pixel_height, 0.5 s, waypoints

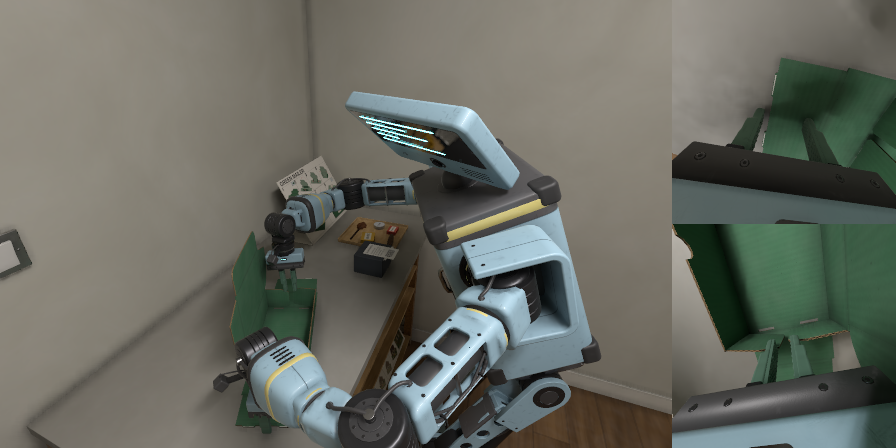R -160 676 933, 8 99 -13, -100 8 1, 19. L -167 739 541, -1 100 6, 3 -6 100, 54. Base. Camera 754, -1 44 90, 100 2 0

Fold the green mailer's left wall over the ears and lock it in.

R289290062501500499502 L269409012500500500501
